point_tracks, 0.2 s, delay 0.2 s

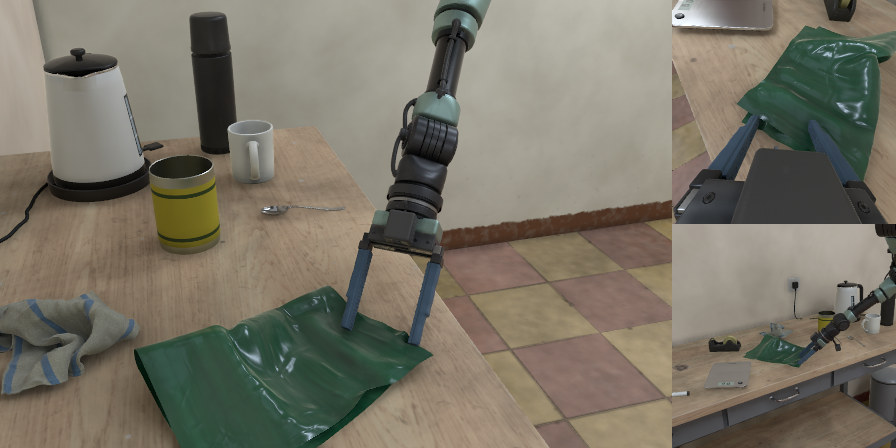R 54 122 801, -27 93 -26, -92 -17 35, 72. Camera 490, -1 -89 -46
0: (405.2, 231.8, 0.833)
1: (418.0, 335.1, 0.785)
2: (344.5, 317.8, 0.817)

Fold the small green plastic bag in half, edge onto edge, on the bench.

0: (403.4, 233.4, 0.835)
1: (419.2, 337.6, 0.788)
2: (339.8, 318.4, 0.822)
